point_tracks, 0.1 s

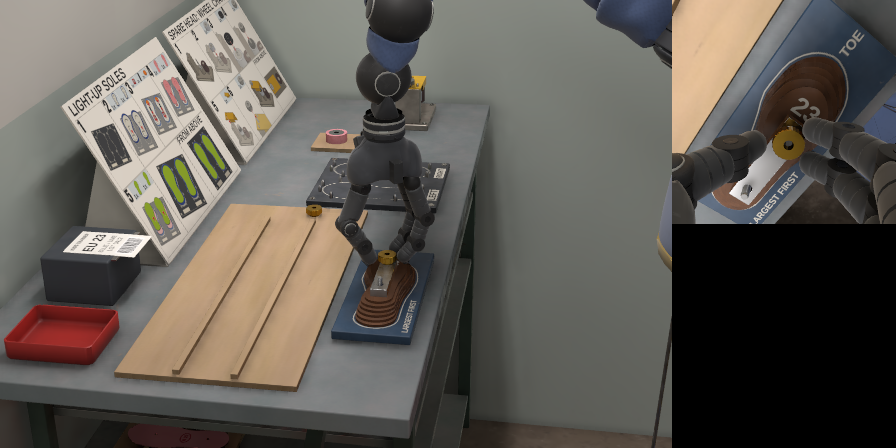R 72 36 1660, 2 91 41, 93 -17 33, 28, tips 0 -26 176, 15 24 178, -15 24 178. Camera 789, -3 -91 -41
0: (383.4, 172.1, 1.611)
1: (369.1, 250.5, 1.652)
2: (398.6, 244.7, 1.668)
3: (0.000, -0.026, 0.176)
4: (0.015, 0.024, 0.178)
5: (-0.015, 0.024, 0.178)

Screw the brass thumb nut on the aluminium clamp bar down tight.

0: (384.5, 172.9, 1.610)
1: (374.1, 253.6, 1.643)
2: (395.1, 243.0, 1.675)
4: (0.015, 0.025, 0.178)
5: (-0.015, 0.025, 0.178)
